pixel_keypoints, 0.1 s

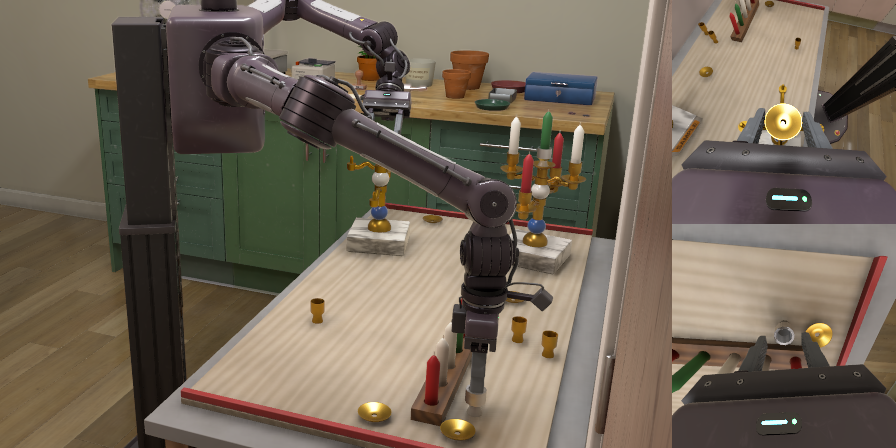R 224 238 1240, -1 94 34, -20 33 -92, 50. L 110 -204 1861, -15 90 -41, -98 -8 20, 53. Base. Camera 729, 1 -94 -34

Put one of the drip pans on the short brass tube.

R645622500 L551309500532370499558373501 B500500500
